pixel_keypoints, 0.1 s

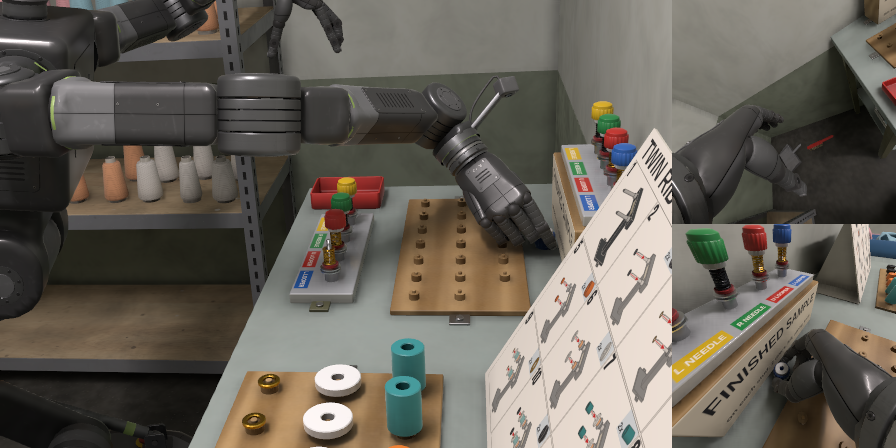R 280 16 1175, 63 69 36, 11 38 -92, 11, tips 15 29 124, 16 66 125, 6 43 71, -10 40 63, -21 39 57. L -57 -315 1564, 7 92 39, -99 11 -8, 96, tips 15 12 123, 21 -106 124, 4 -106 125, -13 -107 122, -28 -104 102. Base. Camera 508, -7 -92 -39

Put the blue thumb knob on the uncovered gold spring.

R655408495703498491708507500t501510497i500492498m500500498r500500498l501501498 L462140500 B500500500
